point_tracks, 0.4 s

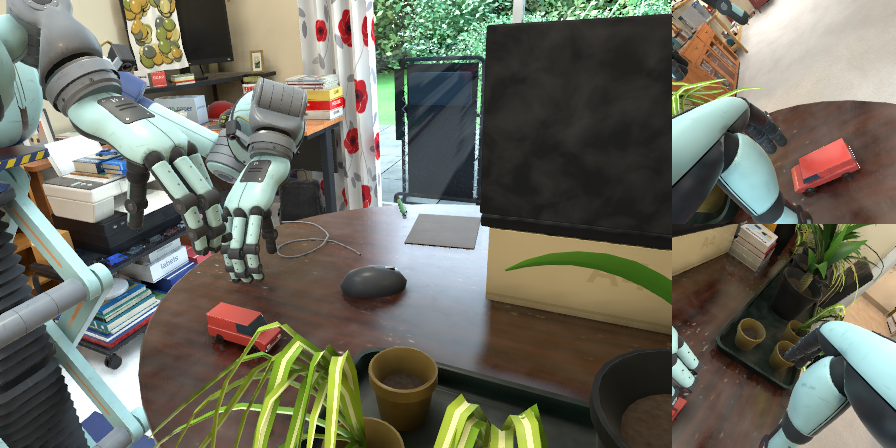R -163 2 488, 7 92 39, 88 13 -46, 96, tips 15 -12 123, 21 106 124, 4 106 125, -13 107 122. L -109 47 658, 10 93 35, 33 -37 87, 73, tips 15 -2 125, 21 -90 125, 4 -91 126, -13 -91 121. Camera 405, -7 -92 -39
0: (147.2, 104.5, 0.441)
1: (134.2, 217.6, 0.514)
2: (217.7, 232.3, 0.461)
3: (0.015, -0.012, 0.123)
4: (0.021, 0.106, 0.124)
5: (0.004, 0.106, 0.125)
6: (-0.013, 0.107, 0.122)
10: (240.4, 172.6, 0.615)
11: (270.5, 243.7, 0.698)
12: (237.8, 273.0, 0.617)
13: (0.015, -0.002, 0.125)
14: (0.021, -0.090, 0.125)
15: (0.004, -0.091, 0.126)
16: (-0.013, -0.091, 0.121)

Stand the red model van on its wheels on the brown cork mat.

0: (147.1, 104.4, 0.441)
1: (134.3, 217.5, 0.514)
2: (217.7, 232.2, 0.461)
10: (213.4, 194.1, 0.608)
11: (251.1, 265.1, 0.686)
12: (205.5, 295.3, 0.611)
14: (0.021, -0.091, 0.125)
